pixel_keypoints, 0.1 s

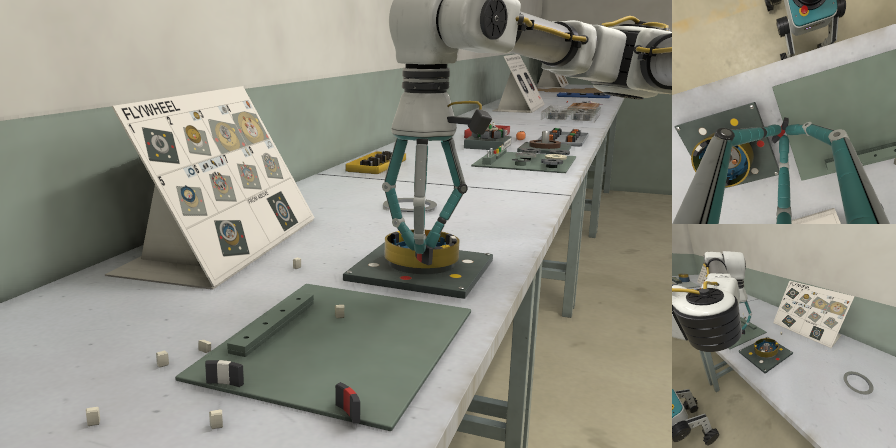R 114 26 937, 0 96 26, -94 9 -32, 7, tips 0 -11 199, 8 4 199, -8 5 198. Base. Camera 356, 0 -96 -26

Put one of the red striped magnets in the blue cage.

R584392524587519525576522523t500506498i498495498m501496499 B500500500
